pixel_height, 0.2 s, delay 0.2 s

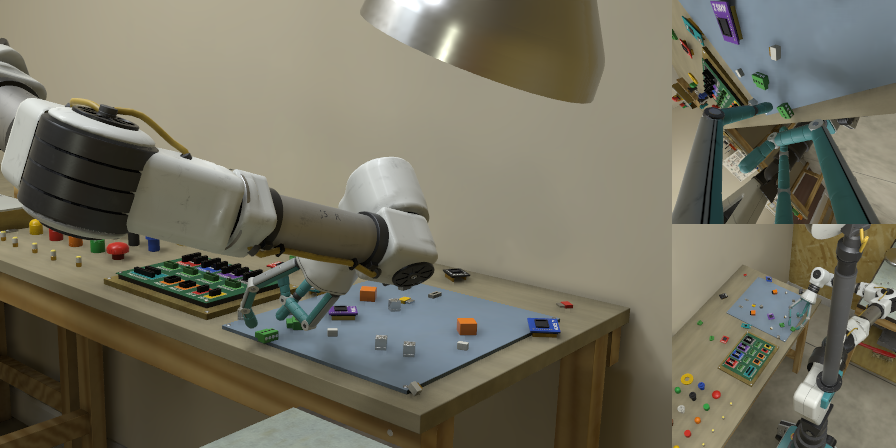R -78 395 1132, -48 71 52, -40 35 -84, 52, tips 0 -27 200, -38 -22 123, -23 13 200. Base. Camera 418, 0 22 98, 100 -2 0

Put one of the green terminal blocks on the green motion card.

R272339004500500500499t500500499i500500500m500500500
